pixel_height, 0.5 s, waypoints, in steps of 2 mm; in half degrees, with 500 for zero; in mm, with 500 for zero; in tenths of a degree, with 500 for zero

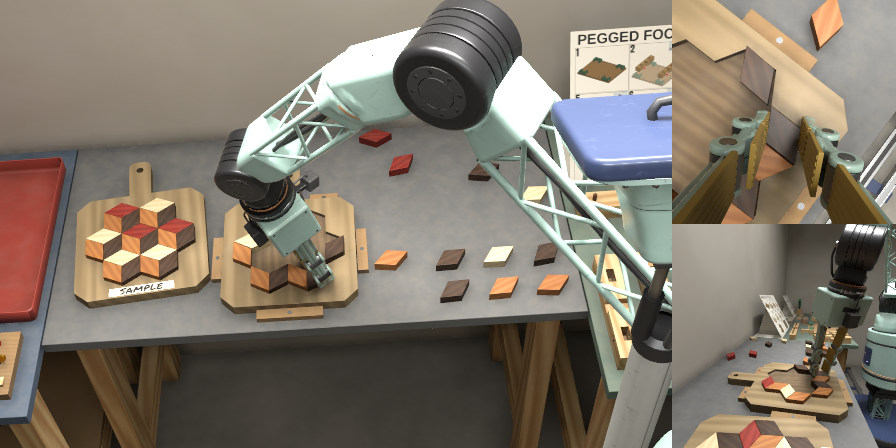R -127 1432 1129, 24 96 15, 53 1 -85, 33. Base. Camera 2285, -5 76 65, 100 6 0

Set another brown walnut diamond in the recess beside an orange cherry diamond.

R315267426500501500513 B500500500
